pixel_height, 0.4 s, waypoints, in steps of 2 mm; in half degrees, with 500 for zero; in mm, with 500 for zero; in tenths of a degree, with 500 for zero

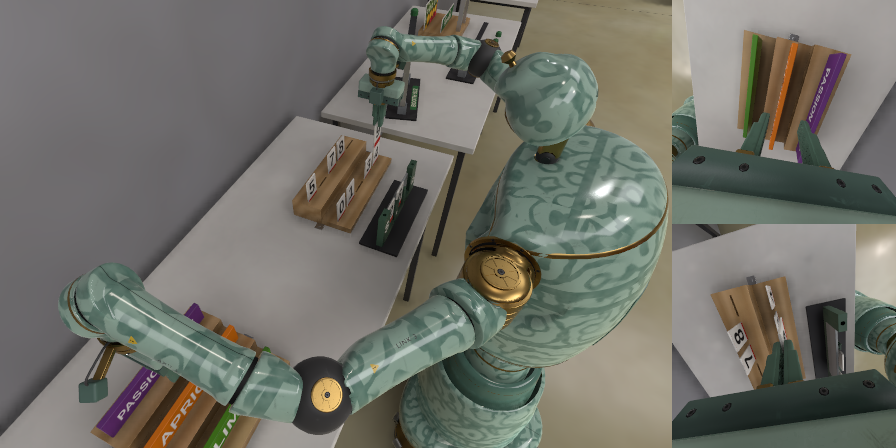R 110 644 970, -1 100 1, 91 1 -42, 3. L -288 632 268, 0 100 2, -91 -1 42, 40. Base. Camera 1695, -1 74 67, 100 1 0

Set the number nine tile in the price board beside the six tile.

R410150515499501499497 L161366532500500500500 B500500500
